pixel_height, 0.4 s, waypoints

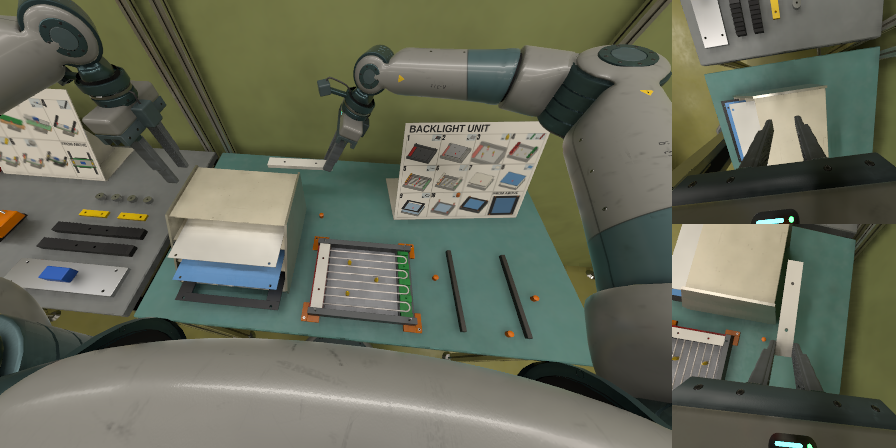R -20 447 496, -38 93 3, 6 -1 100, 30. L -374 374 388, 0 100 0, 9 0 100, 40. Base. Head 6 57. Camera 640, 0 84 54, 100 0 0

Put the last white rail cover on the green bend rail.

R361161249500450497492 L175169266500500500500 B500500500 E499499
